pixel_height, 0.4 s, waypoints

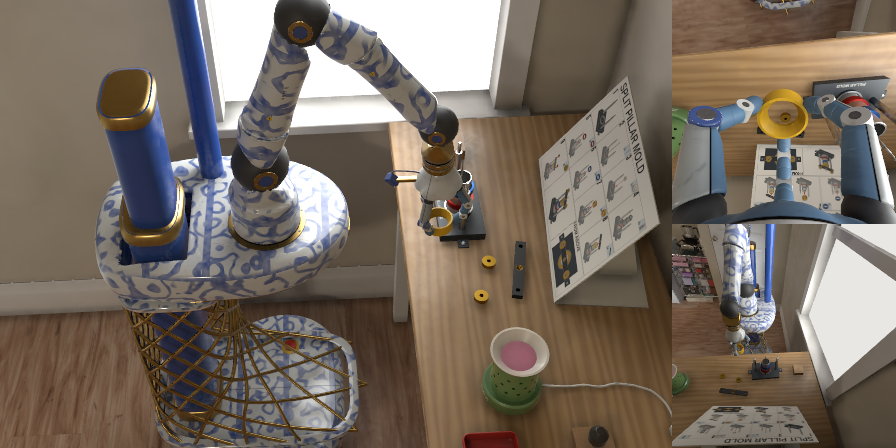R 179 1382 1220, 6 100 0, 54 -3 84, 52, tips 0 -35 146, 29 16 146, -30 17 146. Base. Camera 1537, -2 75 66, 100 2 0

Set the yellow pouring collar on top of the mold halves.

R451170227503496485486t500510497i487492495m513492495 B500500500
